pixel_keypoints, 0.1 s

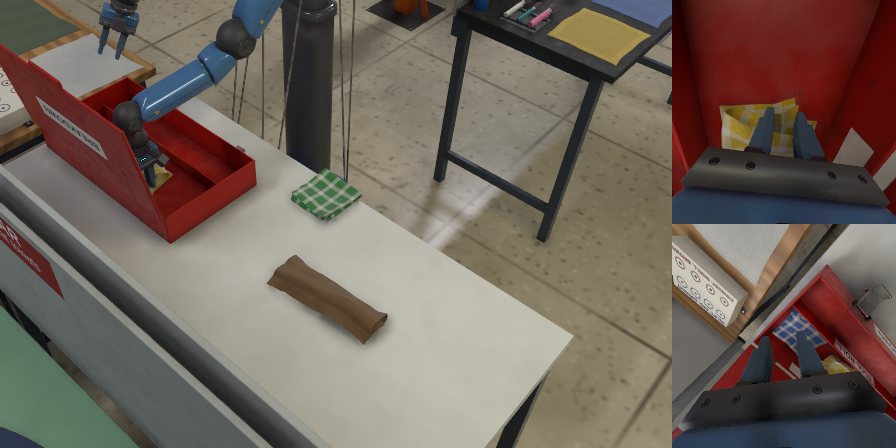R -623 -475 1950, -42 78 46, 88 23 41, 35. L -499 -100 1850, -3 69 72, -69 51 -51, 28. Base. Camera 1305, 3 -69 -72

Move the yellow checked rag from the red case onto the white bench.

R286182500 L301388499302448499317435499 B500500500
